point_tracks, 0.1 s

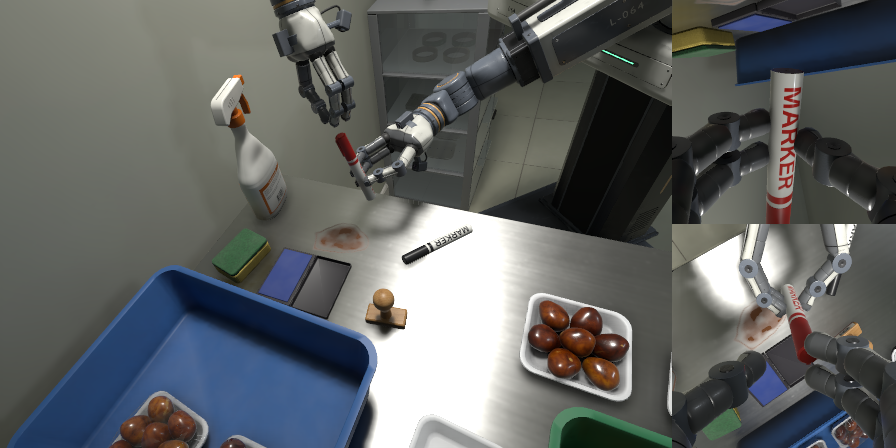R -8 -175 590, 32 83 46, 55 23 -80, 23, tips 0 -20 145, 12 21 147, -12 21 147. L 50 -81 643, -72 66 -23, 56 34 -76, 12, tips 0 14 143, 12 -15 145, -12 -15 145. Camera 545, -18 -65 -74
0: (302.6, 31.9, 0.535)
1: (322.7, 112.7, 0.607)
2: (337.6, 112.5, 0.572)
3: (0.000, -0.020, 0.145)
4: (0.012, 0.021, 0.147)
5: (-0.012, 0.021, 0.147)
10: (410.6, 134.2, 0.671)
11: (369.9, 178.4, 0.631)
12: (358.5, 173.9, 0.655)
13: (0.000, 0.014, 0.143)
14: (0.012, -0.015, 0.145)
15: (-0.012, -0.015, 0.145)

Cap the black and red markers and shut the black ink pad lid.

0: (313.7, 39.4, 0.553)
1: (325.4, 120.5, 0.615)
2: (336.8, 120.8, 0.585)
3: (0.000, -0.016, 0.145)
4: (0.012, 0.016, 0.147)
5: (-0.012, 0.016, 0.147)
10: (410.6, 137.7, 0.645)
11: (373.1, 191.4, 0.617)
12: (364.8, 188.1, 0.631)
13: (0.000, -0.004, 0.135)
14: (0.012, 0.000, 0.139)
15: (-0.012, 0.000, 0.139)
